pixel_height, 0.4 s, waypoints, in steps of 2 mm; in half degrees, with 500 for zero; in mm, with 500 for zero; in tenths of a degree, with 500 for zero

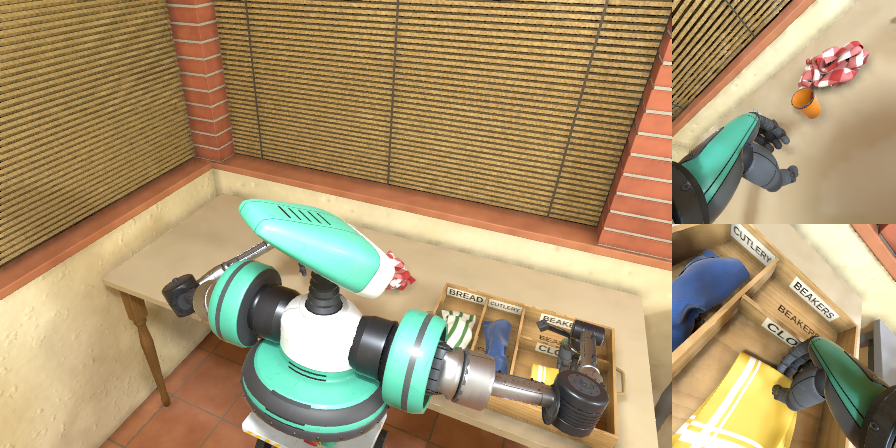R 636 1076 896, -10 98 -20, 44 22 87, 19, tips 15 30 124, 21 64 125, 4 63 125, -12 64 122, -28 66 109. L -107 975 1252, 1 100 1, -43 1 -90, 36, tips 15 -22 124, 21 -72 126, 4 -72 125, -13 -73 122, -27 -75 109. Base. Camera 1915, -1 54 84, 100 1 0

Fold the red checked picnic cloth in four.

R561366421514500493502t500499500i500501500m500502500r500501500l500501500 L307267470t499500500i500500500m500501500r500501500l500500500 B500500500
